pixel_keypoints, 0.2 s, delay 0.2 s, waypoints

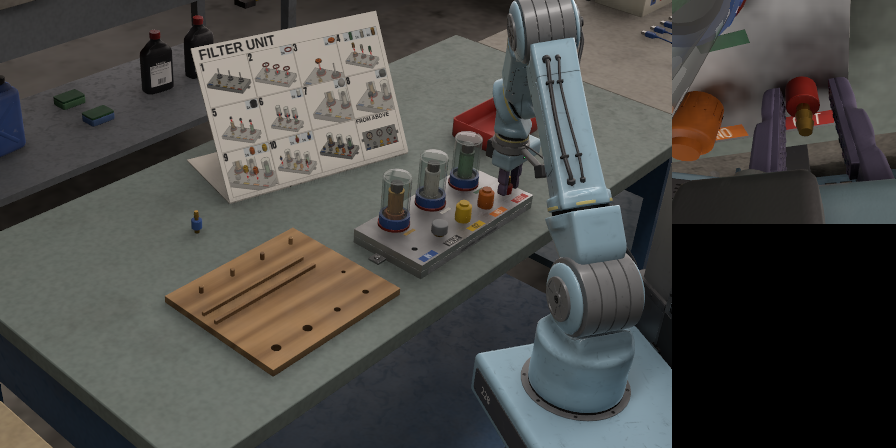R 324 -70 2001, -3 83 56, 69 -39 61, 28. Base. Camera 1918, 4 -84 -55

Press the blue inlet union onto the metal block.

R675350495659440494675425496 B500500500
